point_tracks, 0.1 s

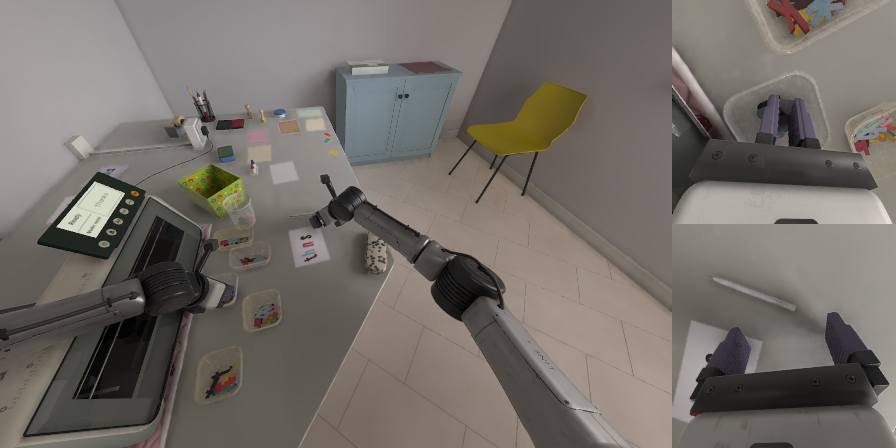R -34 -29 760, -40 15 90, 76 -50 42, 94. L -289 172 574, 13 32 94, 94 26 -22, 16. Base. Camera 563, 0 -68 -74
0: (339.8, 207.0, 0.651)
1: (311.4, 222.8, 0.736)
2: (337.6, 206.6, 0.783)
10: (187.3, 287.9, 0.462)
11: (228.3, 292.2, 0.571)
12: (216.7, 287.7, 0.578)
base: (0.000, 0.000, 0.000)

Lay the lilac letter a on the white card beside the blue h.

0: (339.7, 207.6, 0.652)
1: (311.5, 223.4, 0.737)
2: (337.7, 207.0, 0.784)
10: (186.8, 287.5, 0.460)
11: (228.0, 291.9, 0.569)
12: (216.5, 287.4, 0.577)
